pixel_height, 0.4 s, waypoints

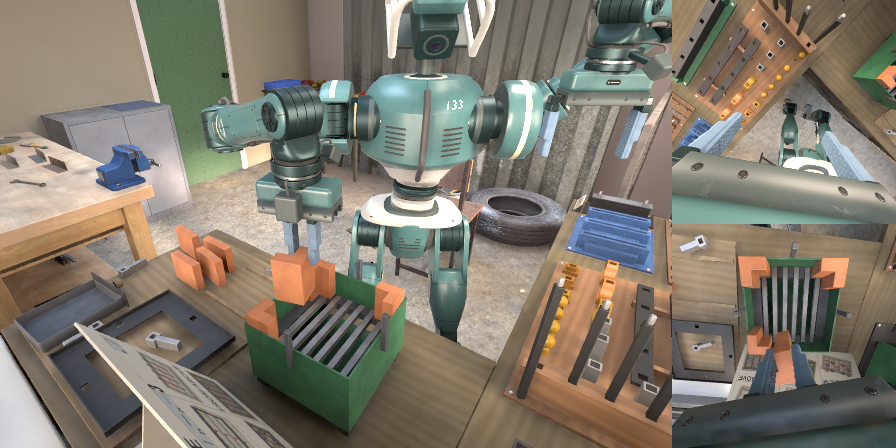R -54 297 455, 1 100 1, 95 0 -33, 21. L 407 179 579, 0 100 0, -99 0 14, 110. Base. Camera 574, -1 48 88, 100 2 0

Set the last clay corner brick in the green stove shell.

R347282270499524501479 L582148395500500500500 B500500500
